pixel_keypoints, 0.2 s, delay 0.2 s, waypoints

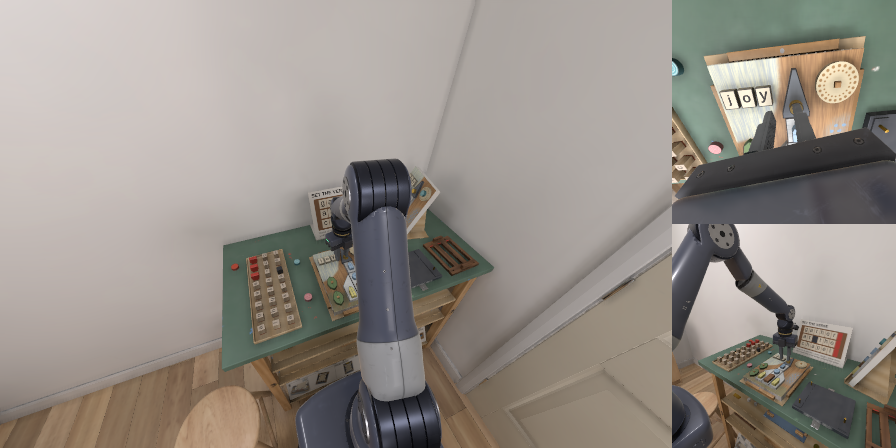R 22 118 844, 0 76 65, 86 -34 39, 27. Base. Camera 702, 0 -76 -65

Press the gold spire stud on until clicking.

R505516512499554511510546510 B500500500
